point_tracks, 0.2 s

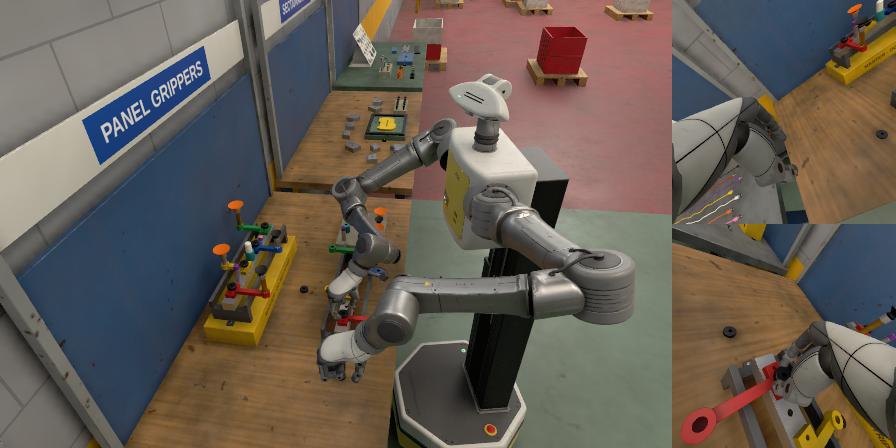R 24 276 1366, 6 81 58, -90 30 -33, 11, tips 16 32 133, 19 69 134, 7 49 67, -11 46 60. L 11 317 932, 5 81 58, 99 5 -15, 26, tips 14 -21 134, 16 -80 136, 7 -47 80, -11 -44 71. Base. Camera 1134, -5 -81 -58
0: (341.0, 283.9, 1.296)
1: (347.2, 310.4, 1.371)
2: (338.4, 314.0, 1.361)
3: (0.016, 0.032, 0.133)
4: (0.019, 0.069, 0.134)
5: (0.007, 0.049, 0.067)
6: (-0.011, 0.046, 0.060)
10: (337.5, 335.8, 0.862)
11: (351.0, 374.5, 0.929)
12: (329.4, 372.3, 0.936)
13: (0.014, -0.021, 0.134)
14: (0.016, -0.080, 0.136)
15: (0.007, -0.047, 0.080)
16: (-0.011, -0.044, 0.071)
base: (0.000, 0.000, 0.000)

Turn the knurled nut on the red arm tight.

0: (340.7, 283.5, 1.298)
1: (345.3, 311.0, 1.370)
2: (339.0, 312.3, 1.367)
3: (0.021, 0.071, 0.115)
4: (0.023, 0.033, 0.116)
5: (0.007, 0.048, 0.068)
10: (337.3, 335.2, 0.863)
11: (350.8, 374.0, 0.929)
12: (329.2, 371.8, 0.936)
